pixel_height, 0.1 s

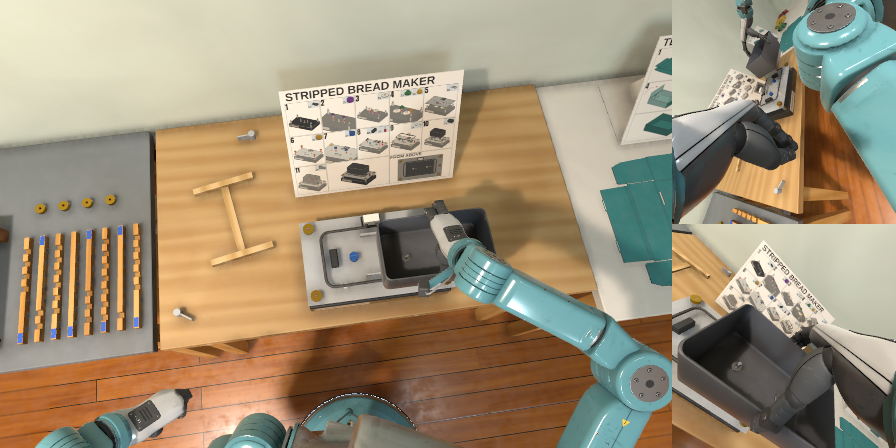R 196 928 264, 1 100 0, -13 0 99, 96, tips 16 -18 119, 21 118 116, 4 117 118. L -286 931 -41, -1 100 0, -76 -1 -65, 0, tips 14 -39 124, 23 -47 124, 6 -50 125. Base. Camera 1195, 0 95 32, 100 0 0

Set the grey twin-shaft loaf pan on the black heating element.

R409238276501500500500t501526506i499479507m500489502 L177410263500500500500t500497499i501498500m500501500 B500500500
